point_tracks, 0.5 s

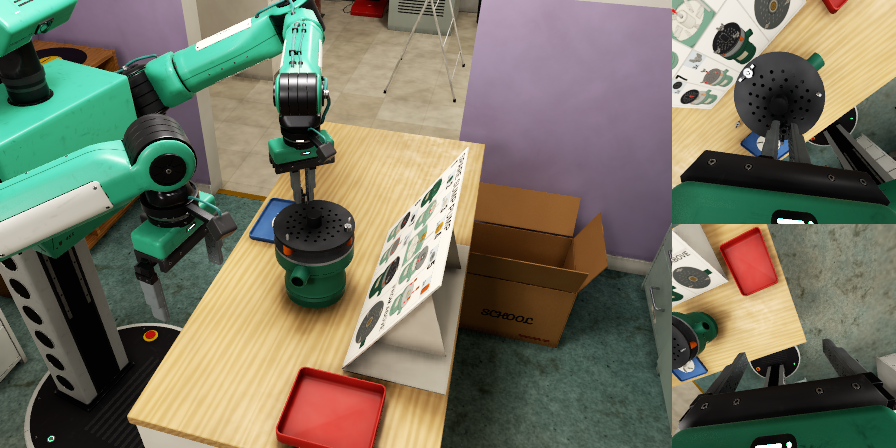R -202 80 783, 0 78 63, -45 56 -70, 110. L -62 -56 1085, 0 78 63, -94 22 -27, 14. Base. Camera 873, 1 -78 -63
0: (172.7, 212.2, 0.708)
1: (216.2, 252.7, 0.828)
2: (157.1, 312.6, 0.738)
10: (300.1, 138.9, 1.009)
11: (294.1, 195.4, 1.080)
12: (310.9, 191.7, 1.089)
base: (0.000, 0.000, 0.000)

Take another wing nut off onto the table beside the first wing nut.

0: (172.9, 211.3, 0.708)
1: (216.3, 252.0, 0.829)
2: (157.2, 311.6, 0.738)
10: (333.3, 117.1, 1.127)
11: (328.6, 168.1, 1.201)
12: (337.8, 166.9, 1.204)
